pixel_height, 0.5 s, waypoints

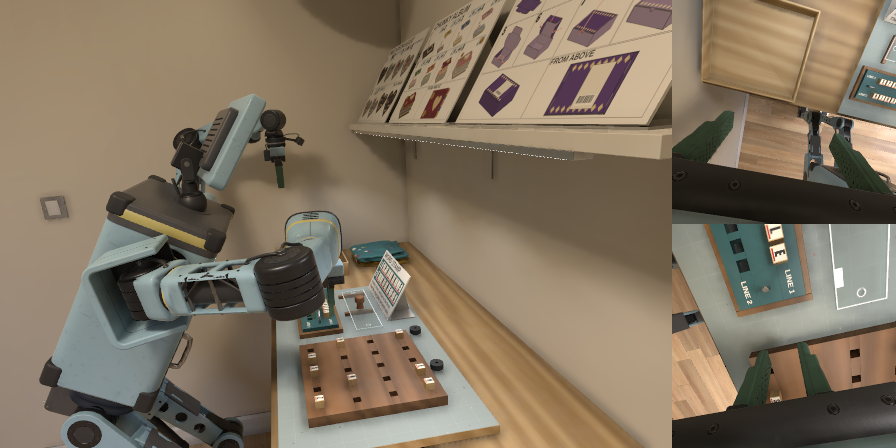R -68 448 947, -1 100 0, 99 1 14, 32. L -208 203 1472, 0 100 0, 16 0 -99, 110. Base. Camera 554, -2 24 97, 100 8 0

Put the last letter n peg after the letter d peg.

R348358090500500500500 L280181352500500500500 B500500500
